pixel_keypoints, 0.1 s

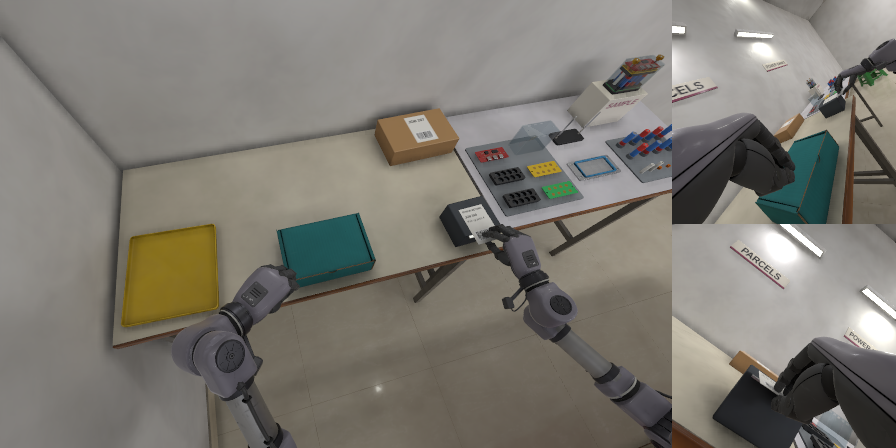R 418 39 843, -27 -34 90, -16 -91 -39, 6, tips 15 36 125, 21 56 126, 5 58 125, -11 54 122, -29 52 109. L -97 140 674, 26 8 96, -56 82 9, 0, tips 15 -41 124, 21 -51 126, 5 -50 125, -11 -51 122, -29 -52 109. Base. Camera 1634, 5 -48 -88

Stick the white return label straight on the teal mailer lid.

R686548500650524498650515502t501510497i500497499m500497500r500497500l500501500 L429605500452601500459586499t501497499i500503500m500501500r500500500l500500500 B500500500
